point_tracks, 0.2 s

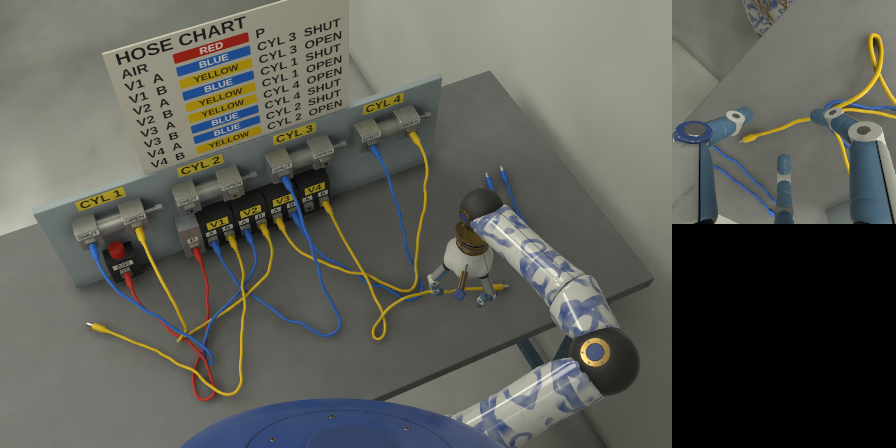R 243 120 1480, 0 57 82, -68 -60 42, 73, tips 0 -47 147, 37 21 147, -38 22 147. Base. Camera 1387, -1 -57 -82
0: (468.8, 251.0, 1.382)
1: (478.1, 299.8, 1.461)
2: (442.2, 269.7, 1.500)
3: (0.000, -0.047, 0.147)
4: (0.037, 0.021, 0.147)
5: (-0.038, 0.022, 0.147)
base: (0.000, 0.000, 0.000)

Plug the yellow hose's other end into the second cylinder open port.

0: (485.5, 244.3, 1.406)
1: (484.6, 291.8, 1.486)
2: (468.2, 263.3, 1.523)
3: (0.000, -0.036, 0.147)
4: (0.026, 0.015, 0.147)
5: (-0.027, 0.016, 0.147)
